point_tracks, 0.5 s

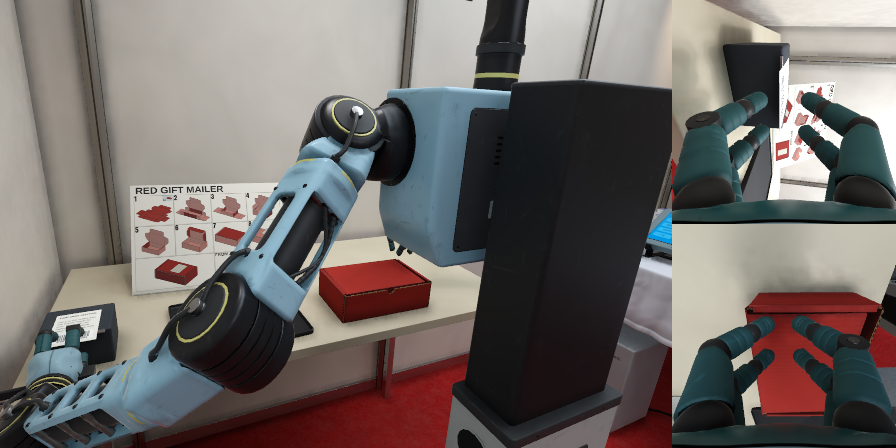R 183 67 1084, -4 96 28, 40 28 -87, 15, tips 18 -16 131, 19 15 131, -19 17 131, -19 -18 131. L -455 212 657, -44 -17 88, -1 -98 -19, 30, tips 19 23 131, 19 -23 131, -19 -23 132, -19 23 131. Base. Camera 1273, 4 -96 -28
0: (404.5, 205.2, 1.050)
1: (397.2, 244.8, 1.099)
2: (404.0, 248.9, 1.069)
3: (0.018, -0.016, 0.131)
4: (0.019, 0.015, 0.131)
5: (-0.019, 0.017, 0.131)
6: (-0.019, -0.018, 0.131)
10: (52.8, 385.7, 0.552)
11: (64.7, 334.3, 0.653)
12: (68.8, 361.2, 0.662)
13: (0.019, 0.023, 0.131)
14: (0.019, -0.023, 0.131)
15: (-0.019, -0.023, 0.132)
16: (-0.019, 0.023, 0.131)
base: (0.000, 0.000, 0.000)

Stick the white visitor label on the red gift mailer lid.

0: (404.5, 204.8, 1.051)
1: (398.5, 245.1, 1.094)
2: (402.4, 247.5, 1.077)
3: (0.018, -0.007, 0.129)
4: (0.019, 0.003, 0.127)
5: (-0.019, 0.005, 0.128)
6: (-0.019, -0.006, 0.128)
10: (59.0, 378.7, 0.584)
11: (68.5, 328.5, 0.682)
12: (72.4, 353.5, 0.694)
13: (0.019, 0.022, 0.131)
15: (-0.019, -0.023, 0.131)
16: (-0.019, 0.022, 0.131)
